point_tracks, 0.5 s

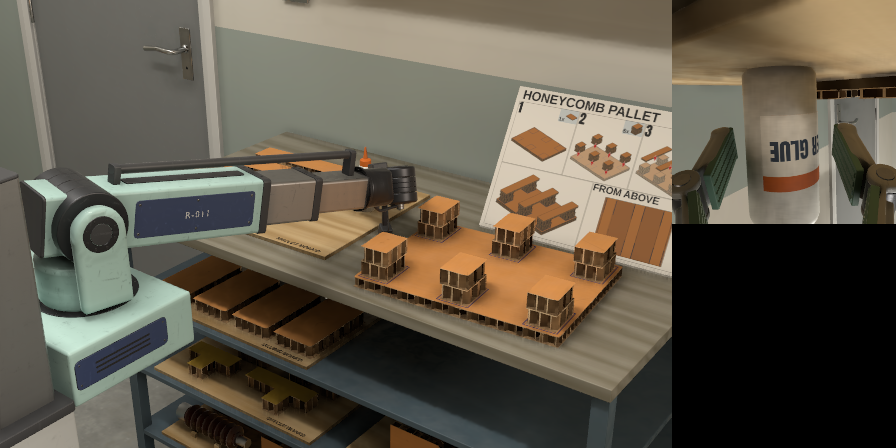R 62 -79 2073, -25 -2 97, -96 13 -25, 65. Camera 843, -2 -91 -41
0: (380.6, 185.1, 1.957)
1: (382.6, 183.5, 2.084)
2: (344.9, 188.3, 2.063)

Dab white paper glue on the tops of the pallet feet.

0: (379.4, 186.1, 1.967)
1: (374.7, 185.4, 2.089)
2: (350.9, 188.5, 2.076)
